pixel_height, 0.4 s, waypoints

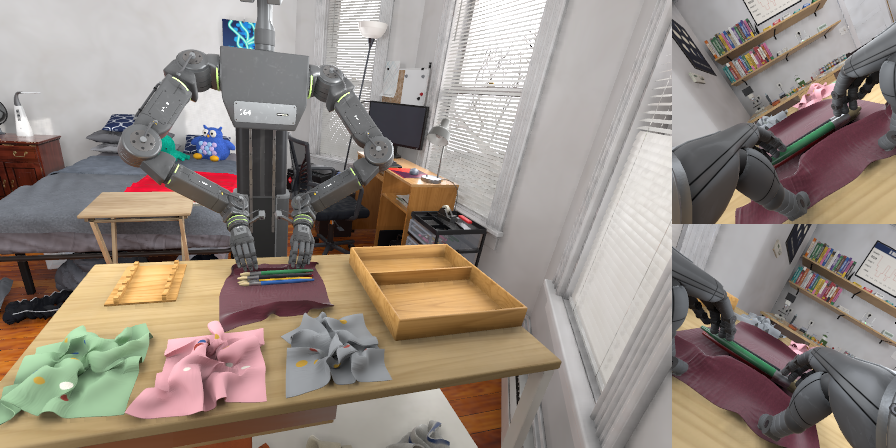R -195 475 843, 33 90 -29, 23 -38 -90, 57, tips 16 10 105, 17 79 106, 3 79 106, -10 77 103, -23 79 90. L -86 476 871, -14 90 -42, -24 38 89, 58, tips 16 -8 104, 17 -79 106, 3 -78 105, -11 -77 103, -23 -78 91. Base. Camera 499, 3 37 93, 100 -8 0

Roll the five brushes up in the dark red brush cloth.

R252263019513500504524t495459488i500504500m500504500r500507499l500504499 L292261019513501503523t495538490i500496500m500496500r500495500l501495498 B500500500
